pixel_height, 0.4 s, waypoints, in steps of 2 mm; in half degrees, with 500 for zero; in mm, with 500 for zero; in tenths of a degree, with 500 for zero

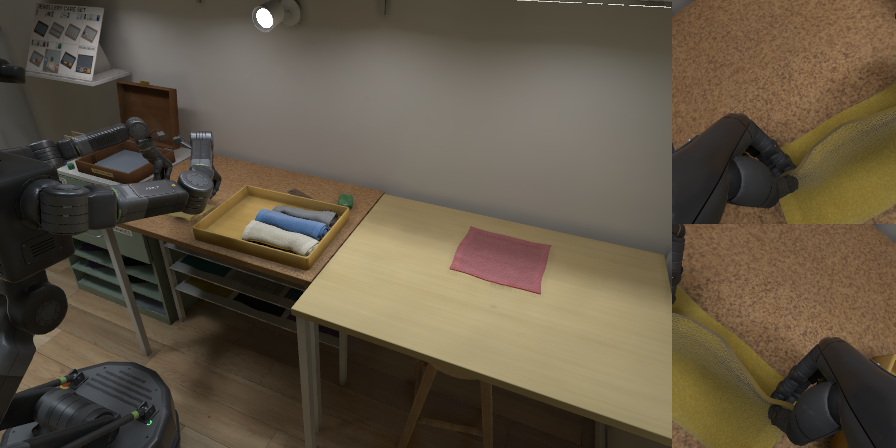R -494 799 1449, -33 87 -37, 26 46 85, 0, tips 15 33 123, 19 47 124, 5 46 124, -13 47 122, -27 49 109. L -653 800 1527, -5 86 -50, -45 -47 -76, 0, tips 15 -39 125, 20 -52 126, 4 -51 125, -13 -47 122, -28 -49 110. Base. Camera 1602, 0 54 84, 100 1 0

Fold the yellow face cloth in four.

R200196396496501501500t501513496i500491496m500497498r500500500l500500500 L163186397497500501500t502479492i500512496m500505498r500500500l500499500 B500499500
